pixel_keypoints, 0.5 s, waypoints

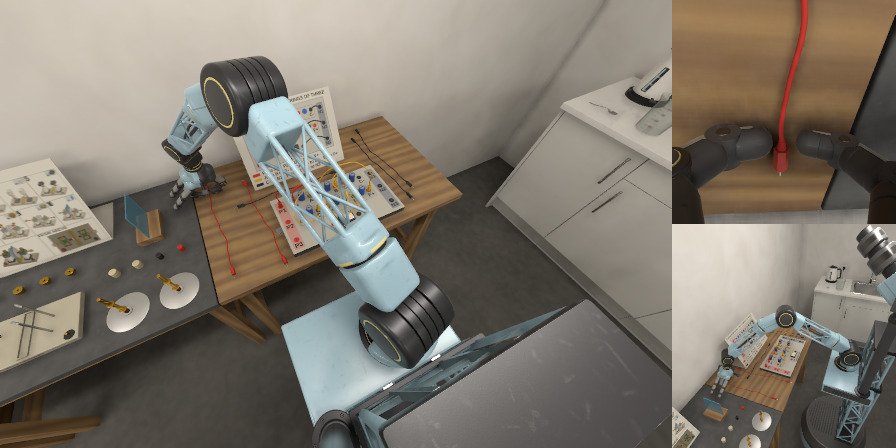R -525 -126 1030, -16 43 89, -88 34 -32, 18, tips 0 -22 158, 30 125 157, 0 20 160, -30 125 157. Base. Camera 789, 0 -56 -83

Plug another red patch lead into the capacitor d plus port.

R363427500375452498370454503t500508500i500501499m500491500r500500499 B500500500
